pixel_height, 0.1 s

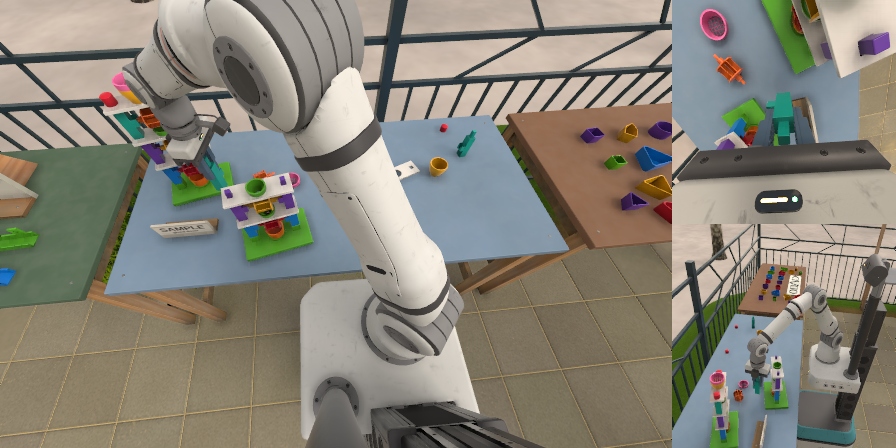R -310 482 423, -1 100 0, -8 -1 -100, 23. Base. Camera 704, 0 87 49, 100 0 0

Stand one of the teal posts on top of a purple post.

R207164245500519500491
